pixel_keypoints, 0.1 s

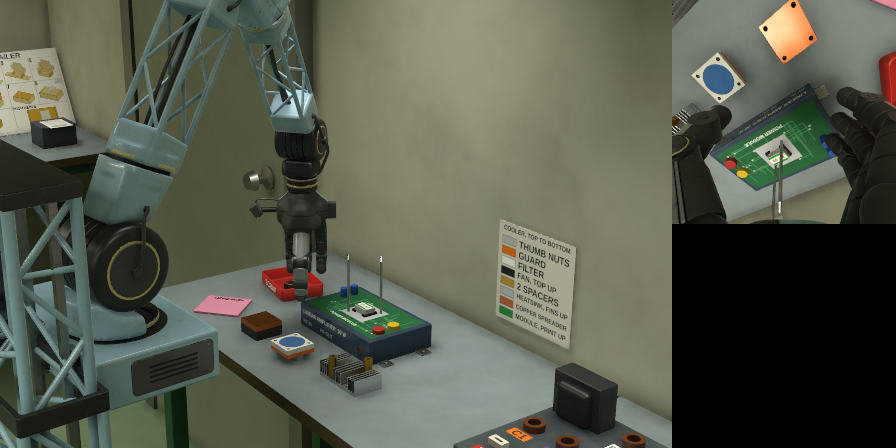R -63 101 2133, 1 95 32, 5 -32 95, 114, tips 0 -73 176, 30 65 178, 0 65 178, -30 65 178. Camera 896, 0 -95 -32

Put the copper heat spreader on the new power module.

R443510506452611511437579501t500508499i500489500m500489500r500489500
